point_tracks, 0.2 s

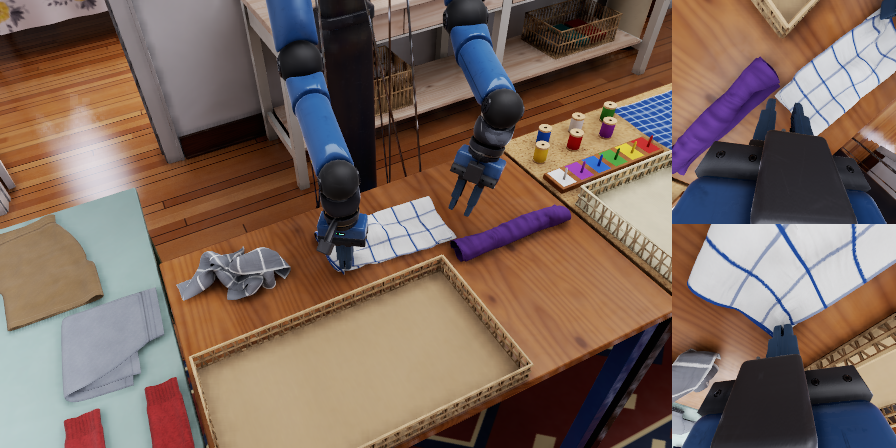R 21 78 1128, 7 71 70, 98 8 -18, 2. L 268 -39 1131, -23 81 54, -87 -42 27, 24. Base. Camera 872, -7 -71 -70
0: (341.3, 219.5, 1.044)
1: (339.9, 259.3, 1.130)
2: (350.0, 260.3, 1.126)
10: (481.5, 155.3, 1.067)
11: (450.8, 200.6, 1.137)
12: (470.2, 209.1, 1.125)
base: (0.000, 0.000, 0.000)

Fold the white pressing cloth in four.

0: (341.4, 219.6, 1.044)
1: (340.4, 259.5, 1.130)
2: (349.6, 260.3, 1.126)
10: (481.3, 155.7, 1.066)
11: (450.7, 201.1, 1.136)
12: (470.1, 209.6, 1.124)
